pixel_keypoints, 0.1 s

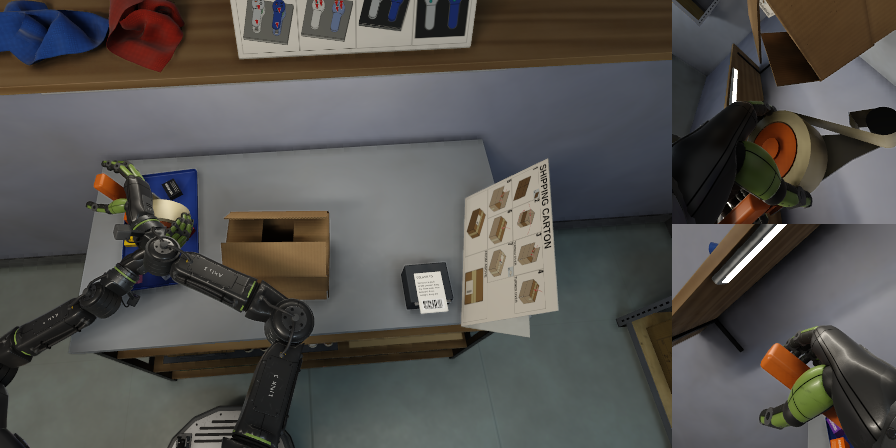R -507 -84 942, -93 -24 26, 29 -94 19, 77, tips 15 0 125, 21 93 125, 4 92 125, -12 93 122, -28 94 107. L -417 -5 1059, -1 -91 42, -100 4 6, 96, tips 17 7 124, 21 -111 120, 4 -110 125, -12 -108 121, -28 -106 101. Base. Camera 1237, 1 -44 -90

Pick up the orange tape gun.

R303458505249468505266411503t500502500i500497500m500499500r500500500l500500500 L320565499307497498349494499t494473501i498517505m502523502r501513503 B500500500
